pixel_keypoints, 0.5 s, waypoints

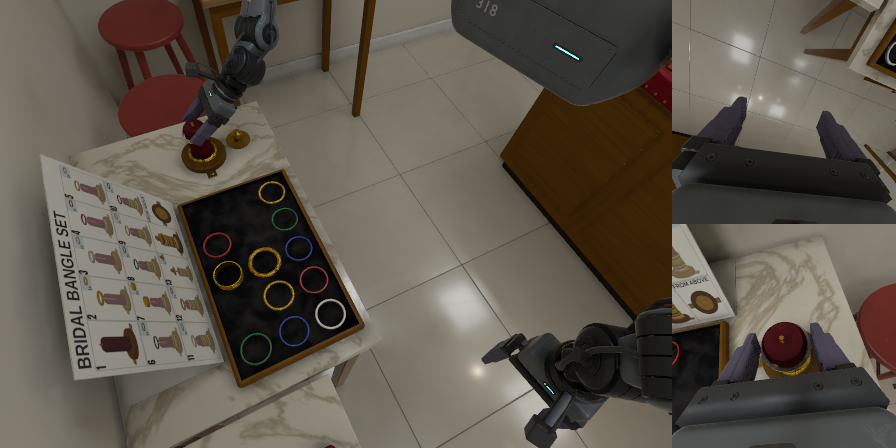R -352 -235 941, -71 57 40, -41 -81 43, 67. L 272 241 570, -10 48 87, -59 -73 34, 94. Base. Camera 829, 5 -49 -87

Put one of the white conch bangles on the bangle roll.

R391335558368399558361366553 L729722500 B500500500
